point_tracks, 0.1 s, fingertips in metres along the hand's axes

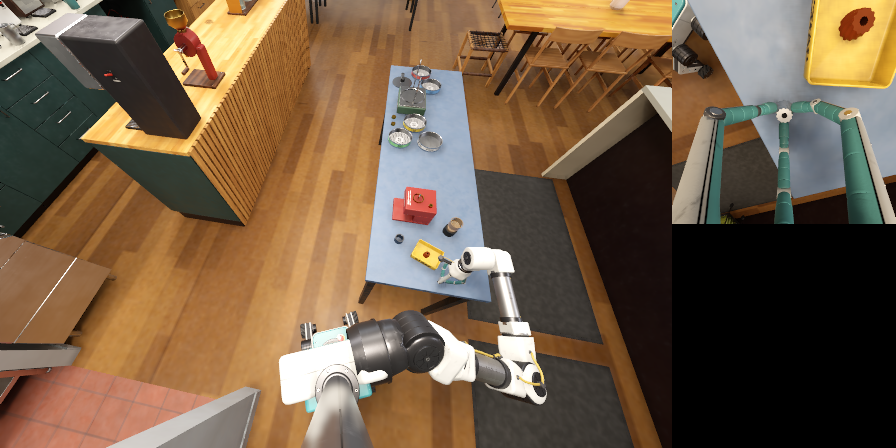R 494 255 1063, 1 46 89, 87 -44 22, 23, tips 0 -18 200, 16 9 199, -15 9 200. Base. Camera 1086, -1 -47 -88
0: (454.3, 271.1, 0.957)
1: (438.9, 280.7, 1.058)
2: (446.0, 276.2, 1.068)
3 thumb: (0.000, -0.018, 0.200)
4 index: (0.016, 0.009, 0.199)
5 middle: (-0.015, 0.009, 0.200)
base: (0.000, 0.000, 0.000)

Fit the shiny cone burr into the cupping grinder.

0: (454.3, 271.1, 0.957)
1: (440.4, 279.7, 1.060)
2: (444.6, 277.1, 1.066)
3 thumb: (0.000, -0.009, 0.197)
4 index: (0.005, 0.003, 0.195)
5 middle: (-0.003, 0.002, 0.196)
